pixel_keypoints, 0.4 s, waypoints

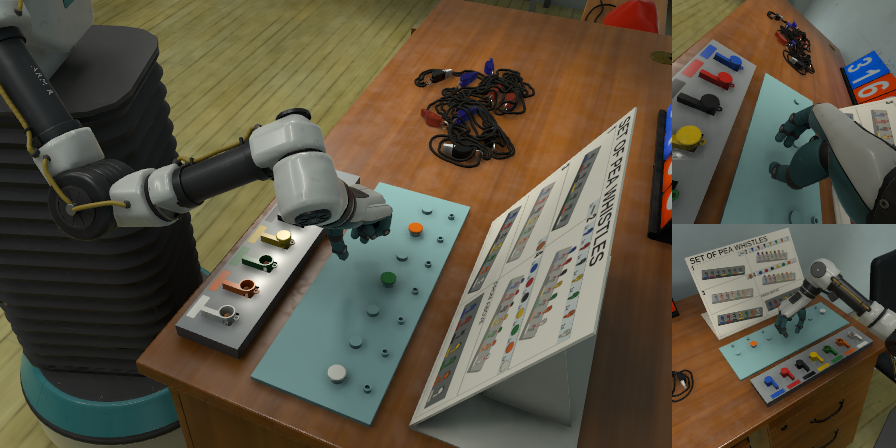R 24 28 936, 4 69 72, 59 -60 54, 28, tips 15 25 125, 24 68 125, 7 68 125, -9 40 66, -21 39 59. Camera 701, 0 -75 -66

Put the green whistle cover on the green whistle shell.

R551464483540567483559543479t500500500i500500500m500500500r500500499l500500500
